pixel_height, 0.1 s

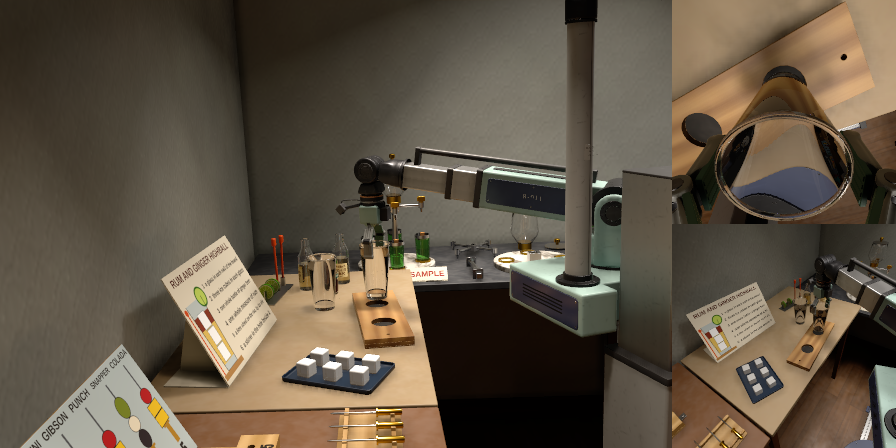R 80 443 1796, 0 100 0, 39 0 92, 80. Base. Camera 614, -1 20 98, 100 6 0

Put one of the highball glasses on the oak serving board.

R374260146500500500489 B500500500
